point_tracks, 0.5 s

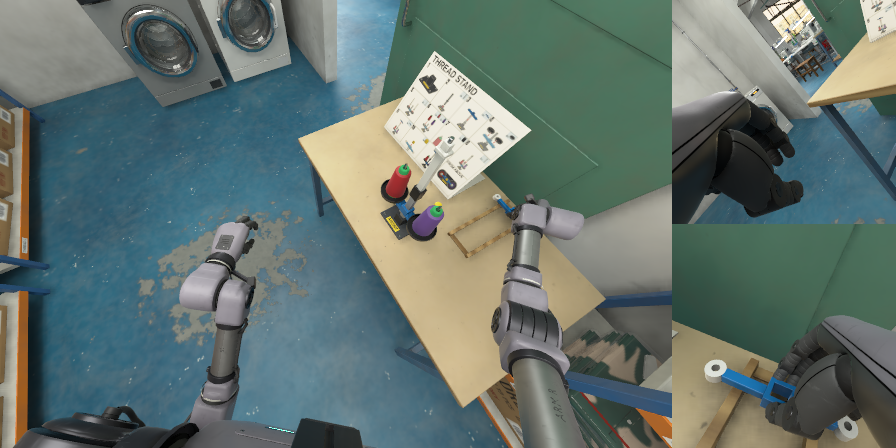R 626 -42 785, -16 9 98, 88 -43 19, 20, tips 15 29 124, 22 64 125, 5 64 125, -11 40 59, -27 38 54. L -247 31 661, 1 -4 100, -10 99 4, 25, tips 15 -27 124, 22 -67 125, 5 -67 125, -11 -40 66, -27 -38 59. Base. Head 9 67. Camera 739, 0 -40 -92
0: (551.5, 205.2, 0.668)
1: (509.3, 213.4, 0.782)
2: (517.7, 208.6, 0.789)
3: (0.015, 0.029, 0.124)
4: (0.022, 0.064, 0.125)
5: (0.005, 0.064, 0.125)
6: (-0.011, 0.040, 0.059)
7: (-0.027, 0.038, 0.054)
10: (231.9, 237.8, 0.541)
11: (250.4, 241.1, 0.661)
12: (251.8, 226.1, 0.660)
13: (0.015, -0.027, 0.124)
14: (0.022, -0.067, 0.125)
15: (0.005, -0.067, 0.125)
16: (-0.011, -0.040, 0.066)
17: (-0.027, -0.038, 0.059)
base: (0.000, 0.000, 0.000)
head: (0.160, 1.163)

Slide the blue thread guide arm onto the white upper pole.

0: (570.5, 190.0, 0.611)
1: (523.7, 200.3, 0.727)
2: (529.3, 197.1, 0.731)
3: (0.018, 0.059, 0.112)
4: (0.021, 0.048, 0.120)
5: (0.005, 0.048, 0.119)
6: (-0.011, 0.041, 0.056)
7: (-0.027, 0.040, 0.051)
10: (231.9, 237.8, 0.540)
11: (250.4, 241.1, 0.661)
12: (251.8, 226.2, 0.660)
16: (-0.012, -0.041, 0.066)
